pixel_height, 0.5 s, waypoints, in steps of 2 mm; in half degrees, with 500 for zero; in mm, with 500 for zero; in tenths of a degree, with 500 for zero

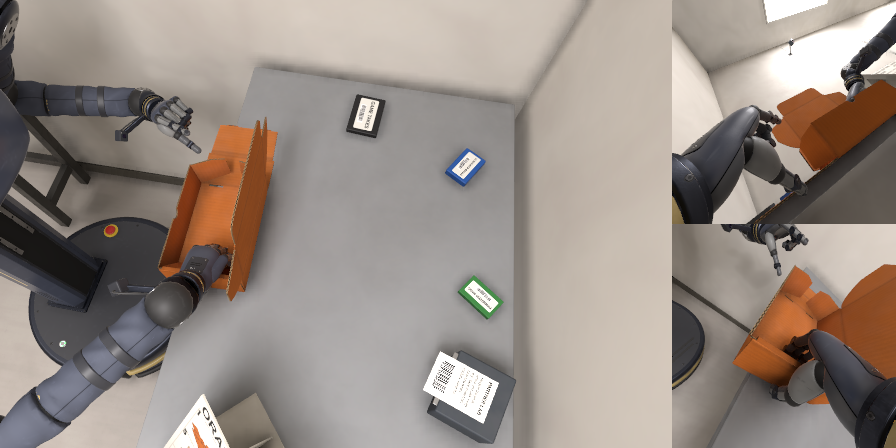R -244 915 297, 1 100 3, 16 -3 99, 41, tips 15 19 125, 21 76 126, 4 74 125, -13 75 122, -28 77 109. L -304 873 599, 79 21 -58, -7 96 26, 72, tips 15 13 123, 15 -106 124, 6 -43 74, -10 -40 67, -21 -39 60. Base. Camera 1732, 2 91 41, 100 -2 0

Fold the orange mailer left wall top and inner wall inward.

R207276405498500501496t499502500i499496500m500502501r500500500l500500500 L202145391470473496500t500500500i500500500m500500500r500500500l501501499 B500500500
